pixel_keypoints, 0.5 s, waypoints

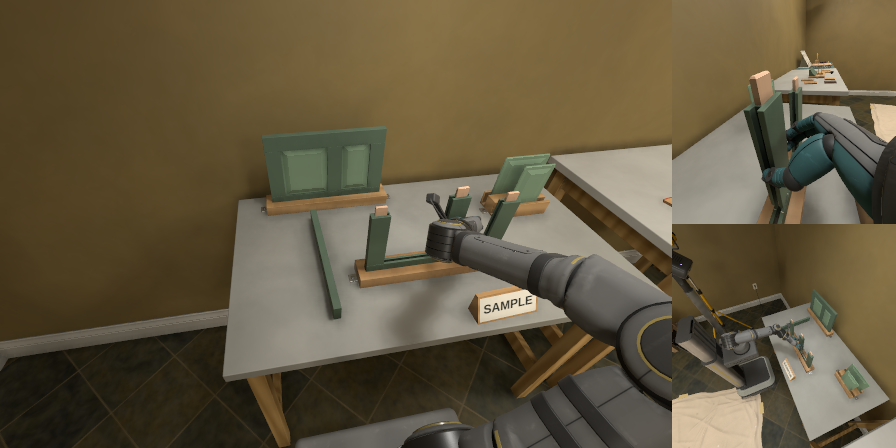R 280 -1 736, -8 -3 100, 99 -11 8, 37, tips 13 15 104, 18 63 105, 4 66 106. Base. Camera 661, 0 -74 -67

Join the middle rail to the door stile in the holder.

R641507516605504514622501512t505539484i499475492m500483494 B500500500
